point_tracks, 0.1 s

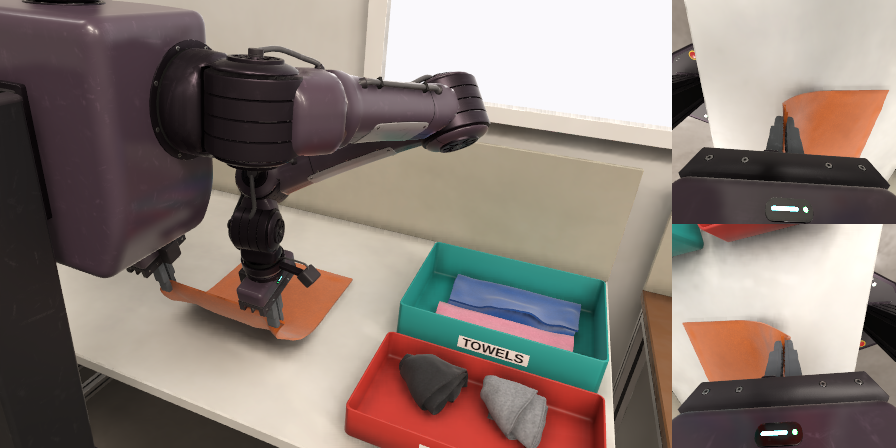R -107 166 924, 6 77 64, -41 60 -69, 3. L -322 113 1006, 6 77 64, 41 -60 69, 3. Base. Camera 1498, 5 -90 -44
0: (264.5, 268.6, 0.848)
1: (277.3, 312.4, 0.932)
2: (271.1, 321.7, 0.917)
10: (149.5, 234.8, 0.929)
11: (170.9, 277.9, 1.014)
12: (163.3, 286.1, 0.998)
base: (0.000, 0.000, 0.000)

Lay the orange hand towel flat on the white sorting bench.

0: (273.5, 256.9, 0.868)
1: (282.6, 305.4, 0.945)
2: (277.1, 312.7, 0.931)
10: (160.1, 225.2, 0.950)
11: (176.5, 272.2, 1.027)
12: (169.9, 278.5, 1.012)
